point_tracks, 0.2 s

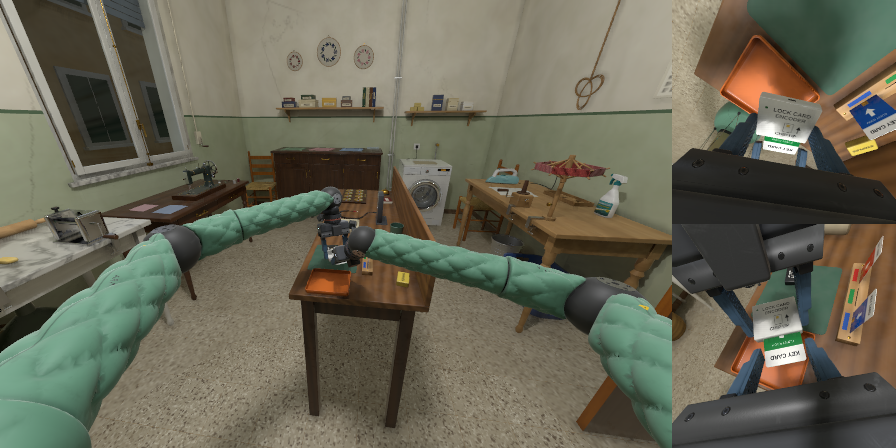R 23 130 857, -27 39 88, 93 -15 35, 57. L 0 112 898, 10 98 17, 93 -15 34, 70. Camera 1382, 0 -92 -40
0: (352.2, 249.3, 0.751)
1: (331.3, 261.0, 0.843)
2: (350.9, 256.7, 0.870)
10: (331.8, 221.5, 0.877)
11: (345.7, 250.3, 0.913)
12: (323.8, 254.8, 0.883)

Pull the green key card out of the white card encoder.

0: (352.3, 249.3, 0.751)
1: (332.4, 260.7, 0.845)
2: (349.9, 256.9, 0.869)
10: (331.8, 221.5, 0.878)
11: (344.8, 250.5, 0.911)
12: (324.9, 254.6, 0.884)
